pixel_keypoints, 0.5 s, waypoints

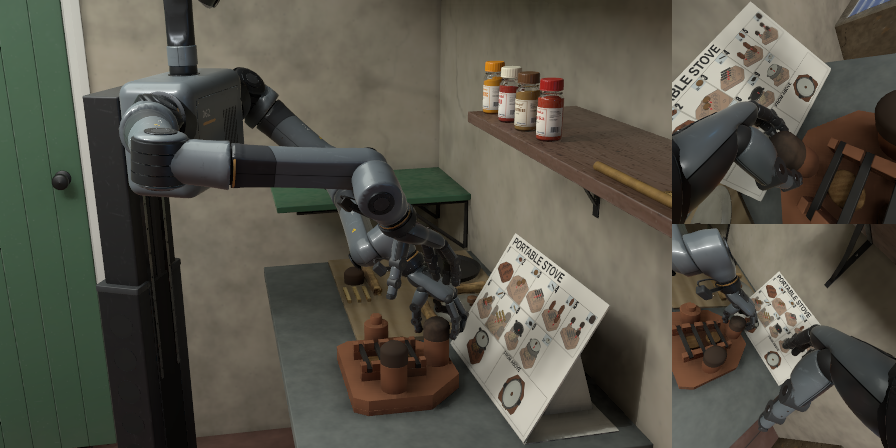R 144 106 1395, 3 95 31, 79 -21 57, 96, tips 17 -13 122, 29 106 123, 6 107 125, -18 107 121. L 215 224 1685, 4 95 30, -93 -8 37, 61, tips 16 -8 124, 27 -85 125, 6 -85 125, -13 -40 66. Base. Camera 845, -3 -95 -31

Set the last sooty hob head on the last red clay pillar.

R580491500t500500500i500500500m500500500r500500500 L594539505578614505611620505t500500500i499500500m500500500r500500500 B500500500
